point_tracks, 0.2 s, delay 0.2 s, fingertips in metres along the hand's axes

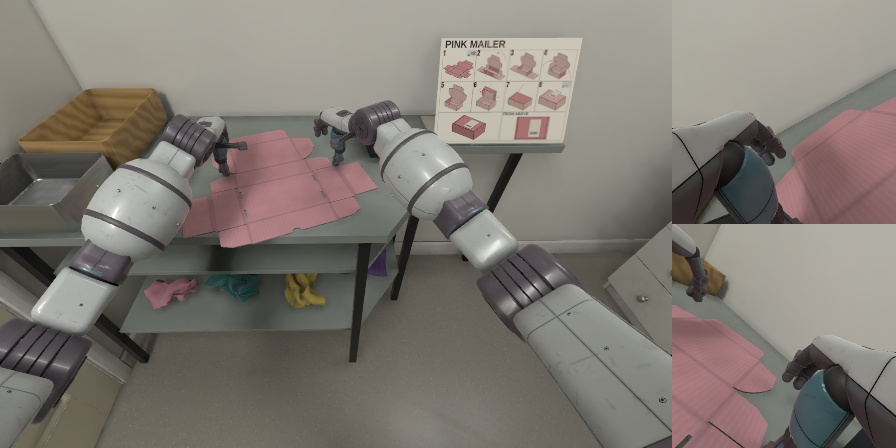R -22 -232 904, -20 39 90, -44 -86 27, 90, tips 23 3 153, 30 113 154, 6 113 154. L -321 -200 872, -9 36 93, 21 92 -34, 90, tips 21 -3 153, 30 -113 155, 6 -113 154. Base. Head 0 46. Camera 528, 0 -70 -72
0: (335.6, 116.3, 0.795)
1: (335.8, 159.6, 0.889)
2: (319.7, 130.4, 0.918)
3 thumb: (0.023, 0.003, 0.153)
4 index: (0.030, 0.113, 0.154)
5 middle: (0.006, 0.113, 0.154)
10: (210.3, 125.6, 0.761)
11: (224.2, 169.7, 0.854)
12: (221.0, 137.3, 0.891)
13 thumb: (0.021, -0.003, 0.153)
14 index: (0.030, -0.113, 0.155)
15 middle: (0.006, -0.113, 0.154)
base: (0.000, 0.000, 0.000)
head: (-0.001, 0.799)

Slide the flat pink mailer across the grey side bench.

0: (346.4, 125.4, 0.772)
1: (345.8, 169.9, 0.864)
2: (330.9, 136.9, 0.898)
3 thumb: (0.021, -0.004, 0.153)
4 index: (0.030, 0.113, 0.155)
5 middle: (0.006, 0.114, 0.154)
10: (219.5, 129.5, 0.755)
11: (232.3, 174.3, 0.847)
12: (231.9, 139.7, 0.887)
13 thumb: (0.023, 0.003, 0.152)
14 index: (0.030, -0.114, 0.155)
head: (0.001, 0.797)
